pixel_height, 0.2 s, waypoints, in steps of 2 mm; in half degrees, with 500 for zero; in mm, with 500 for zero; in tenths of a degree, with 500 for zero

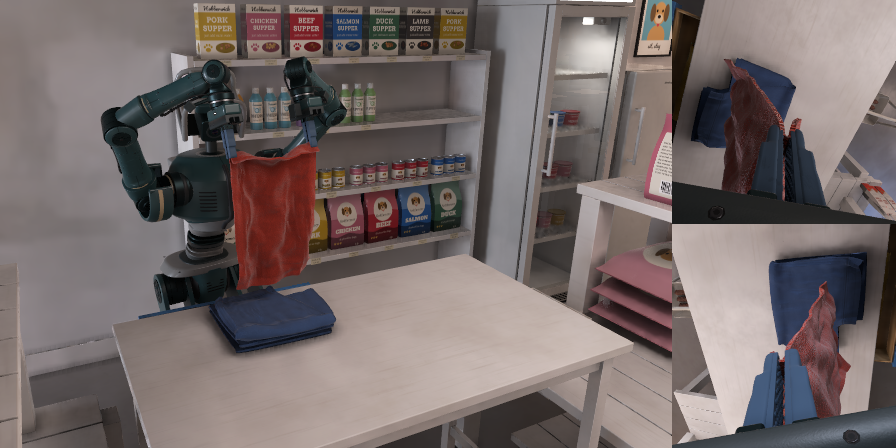R -269 335 1527, 18 95 -25, -55 31 78, 4. L -65 334 1666, 19 95 -25, 55 -31 -77, 4. Base. Camera 1723, 0 33 95, 100 -1 0

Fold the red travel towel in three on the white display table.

R230153694500500500496 L311142695500500500496 B503530495
